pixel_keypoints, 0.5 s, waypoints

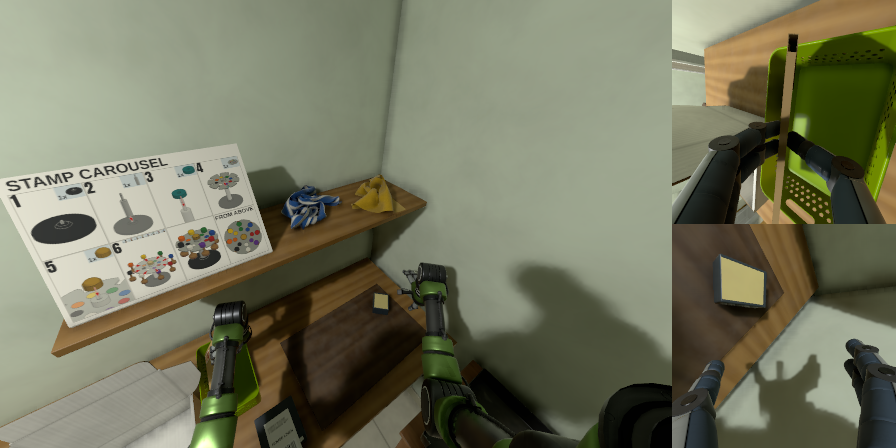R 305 274 934, -3 18 98, -3 -98 18, 126, tips 0 -75 146, 12 74 146, -12 74 146. L -394 457 762, -59 77 25, 65 27 71, 1, tips 0 9 144, 12 -9 146, -12 -9 147. Base. Camera 945, 0 -81 -58

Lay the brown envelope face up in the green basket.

R583602501t500500500i500500500 L396675510384707513381709523t500486494i500516492m500517491 B500500500
